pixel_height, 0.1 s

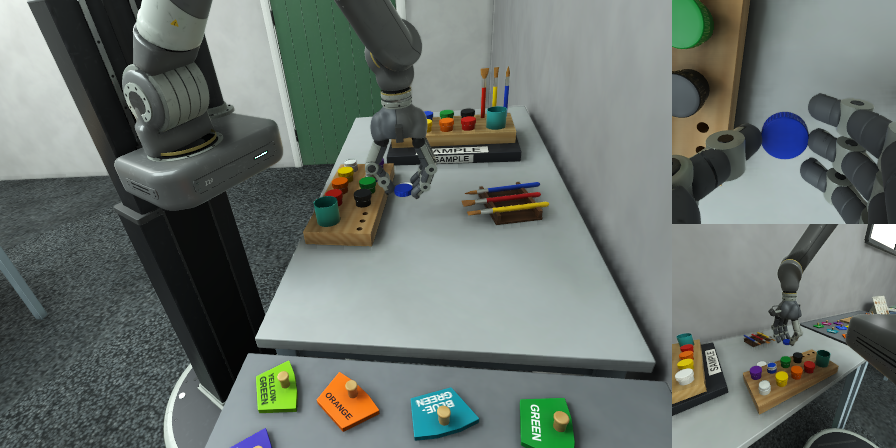R 85 436 828, 1 100 0, 100 -1 -9, 37, tips 0 -30 175, 30 27 177, 0 30 178, -30 26 177. Base. Camera 530, -8 53 84, 99 14 0

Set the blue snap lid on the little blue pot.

R390171100501500500485t500502499i500500500m500497499r500500500
